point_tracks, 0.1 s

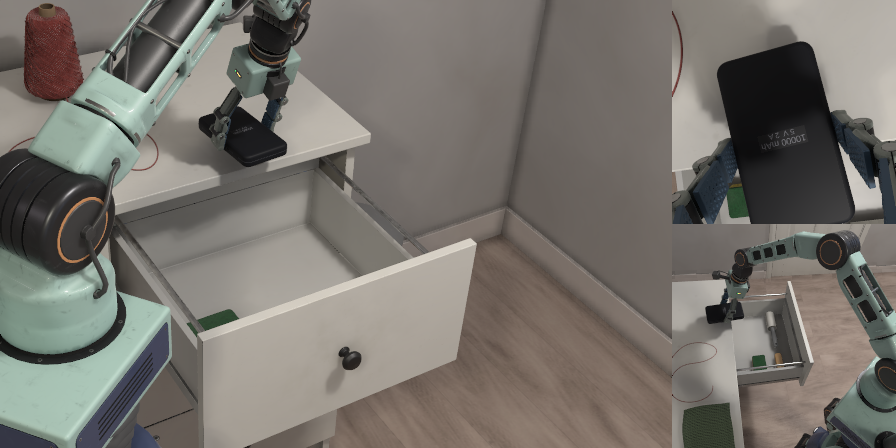R -154 -156 1792, -27 60 76, 79 -32 53, 86. Camera 1251, 6 -81 -59
0: (258.3, 79.6, 1.701)
1: (216.2, 138.3, 1.764)
2: (269.2, 121.2, 1.820)

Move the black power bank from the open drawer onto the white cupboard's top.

0: (239.5, 68.3, 1.733)
1: (201.3, 125.4, 1.799)
2: (249.2, 110.2, 1.850)
